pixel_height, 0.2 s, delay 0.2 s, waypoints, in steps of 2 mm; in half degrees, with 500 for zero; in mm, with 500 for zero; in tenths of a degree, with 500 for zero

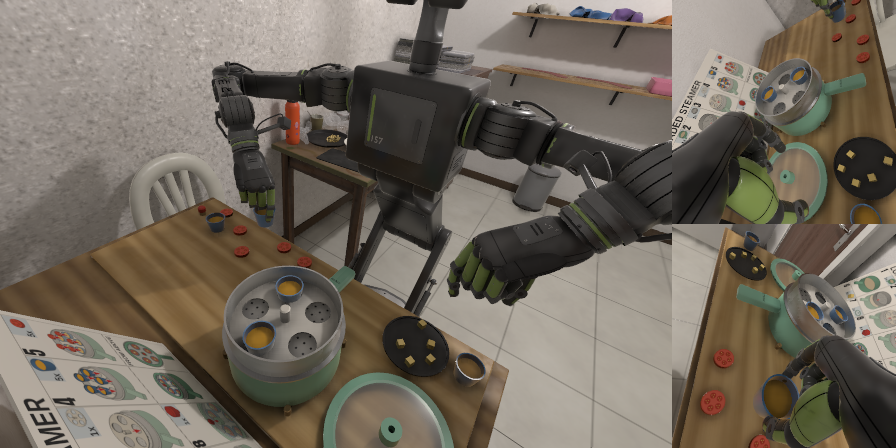R -136 407 594, 1 100 0, 46 0 -89, 28, tips 15 18 124, 15 75 125, 7 45 63, -10 42 56, -22 42 50. L 226 310 285, -1 100 -1, 99 1 -12, 39, tips 15 -10 124, 15 -84 125, 6 -43 74, -10 -40 66, -21 -39 59. Base. Camera 1378, 5 59 81, 100 -8 0

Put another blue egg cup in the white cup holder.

R275220501500506500485t500512498i501489498m500500500r500499501l501499501 L481292534500501500499t500499500i500500500m500500500r500500500l500500499 B500500501
